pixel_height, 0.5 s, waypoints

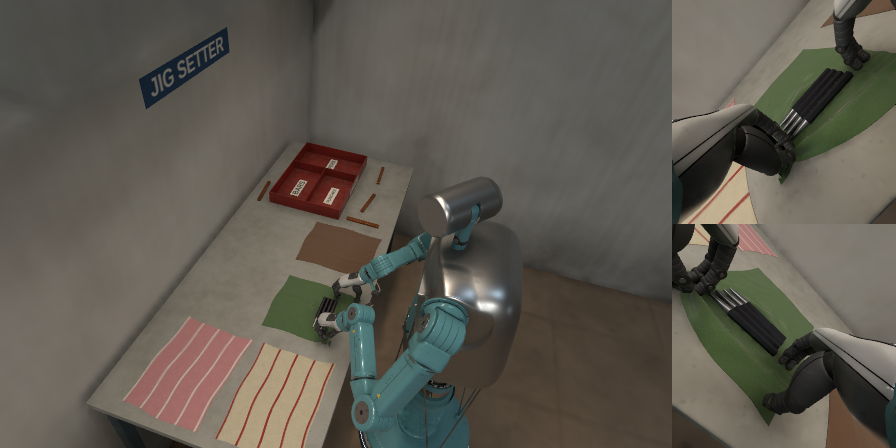R 121 1277 1042, 0 100 0, -96 0 27, 50, tips 14 14 124, 21 79 126, 5 80 125. L 54 1277 877, -1 100 0, 90 1 -44, 0, tips 16 -43 122, 21 -55 124, 4 -51 123. Base. Camera 1292, 4 66 75, 100 -6 0

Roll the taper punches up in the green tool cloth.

R345297011500500500450t504538490i499474494m500486497 L327334014t504472485i498521490m501506497 B500500500
